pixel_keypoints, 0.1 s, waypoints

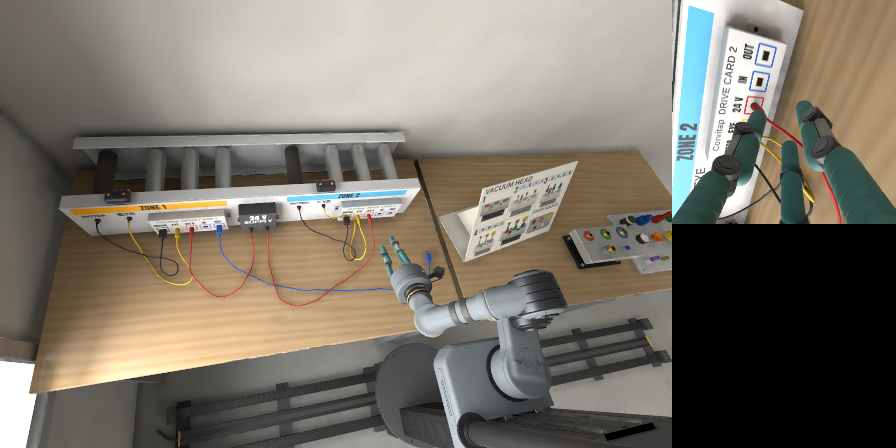R 176 72 1029, -19 -55 81, 80 39 46, 34. Base. Camera 1004, 16 -45 -88

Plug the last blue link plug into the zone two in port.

R579576505556533501570543506 B500500500
